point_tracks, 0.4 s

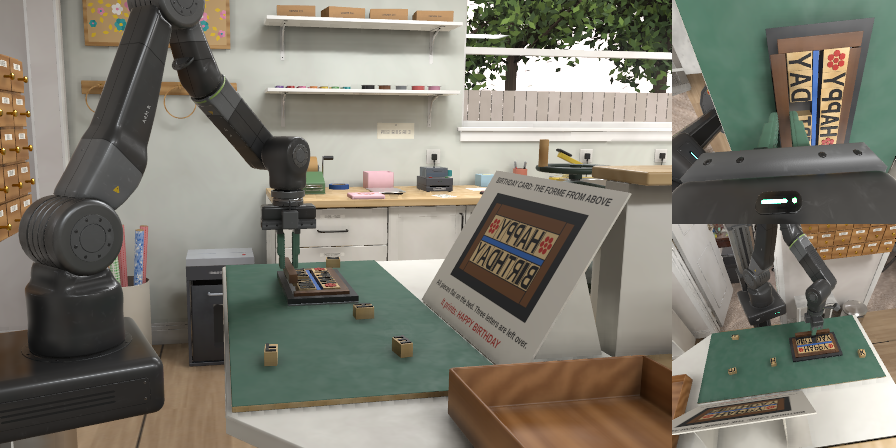R -99 80 1313, 0 99 15, 98 -3 18, 16. Camera 355, 0 -99 -16
0: (287.0, 204.2, 1.294)
1: (278.9, 261.4, 1.310)
2: (296.1, 260.8, 1.316)

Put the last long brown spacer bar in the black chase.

0: (287.1, 207.1, 1.298)
1: (280.7, 264.3, 1.311)
2: (294.6, 263.8, 1.316)
